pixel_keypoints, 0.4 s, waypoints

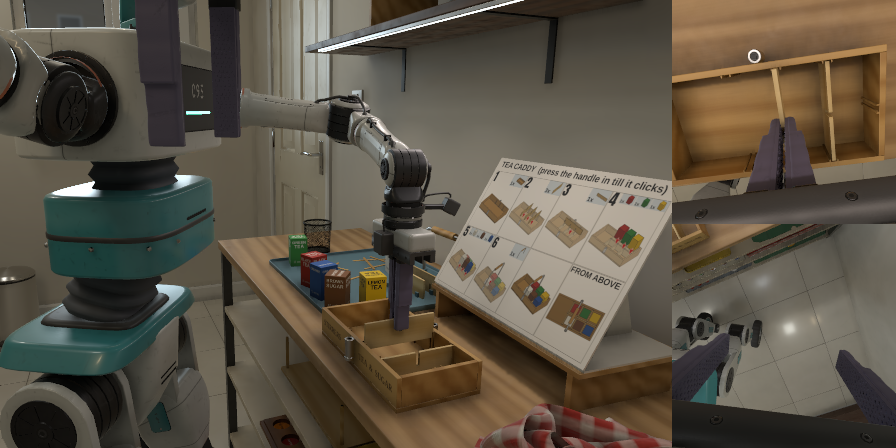R -115 -83 448, -1 98 21, -11 21 -97, 128. L 107 164 888, -1 98 22, 39 20 -90, 4. Base. Camera 432, 1 -98 -21

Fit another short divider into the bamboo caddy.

R359136500 L564567508564670511558664505 B500500500
